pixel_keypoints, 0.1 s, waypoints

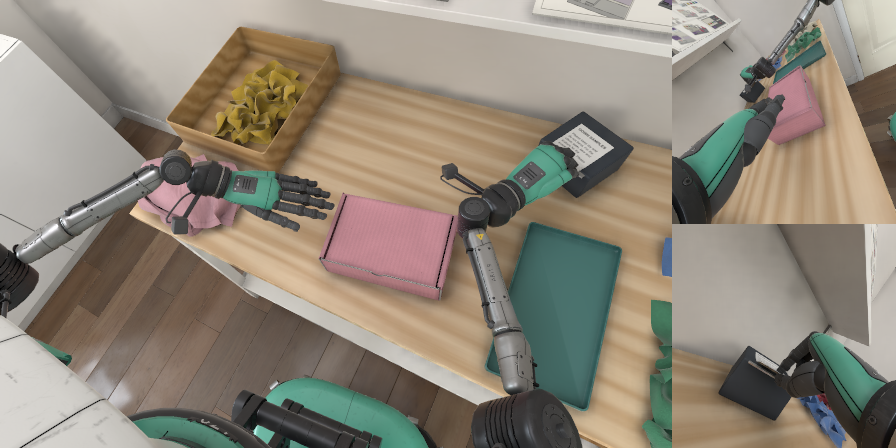R 413 -116 749, 76 -14 63, 39 -69 -62, 0, tips 15 41 124, 17 54 126, 6 44 67, -10 40 60, -21 40 54. L -102 -8 799, 39 43 81, -91 7 40, 30, tips 55 -104 75, 27 -144 97, 4 -153 102, -18 -145 97, -39 -121 88. Base. Camera 776, -19 -44 -88

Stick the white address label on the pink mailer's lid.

R687402462714404466723392465t500504498i501491497m500500498r500500500l500501498 L414447500438494499457491502i500500500m500500500r500501500l500498497 B500500500
